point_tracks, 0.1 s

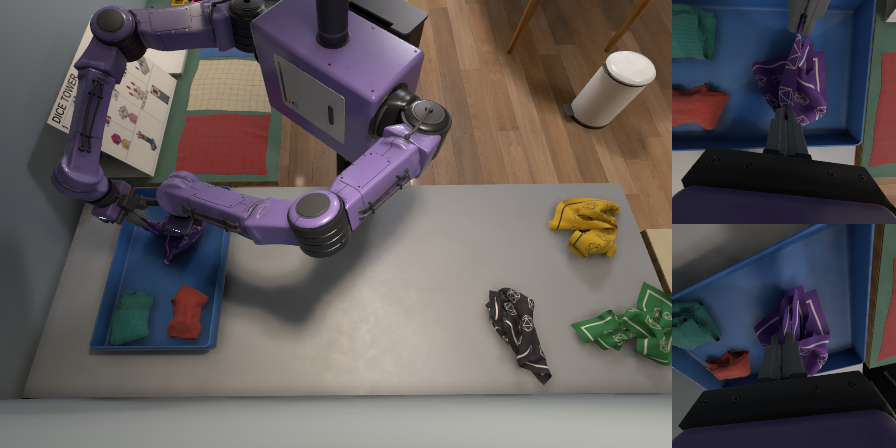R -512 -9 933, 16 44 88, 17 -89 42, 6. L -388 9 924, -31 35 88, 17 -89 42, 3. Base. Camera 1757, -1 -42 -91
0: (106.8, 196.1, 0.827)
1: (138.0, 223.8, 0.928)
2: (142.0, 215.1, 0.938)
10: (182.8, 208.8, 0.818)
11: (187.2, 222.7, 0.929)
12: (184.1, 230.6, 0.919)
base: (0.000, 0.000, 0.000)

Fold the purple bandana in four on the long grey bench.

0: (100.3, 181.7, 0.803)
1: (133.4, 210.4, 0.905)
2: (136.5, 203.1, 0.914)
10: (181.0, 191.7, 0.798)
11: (183.7, 208.0, 0.907)
12: (181.0, 215.7, 0.898)
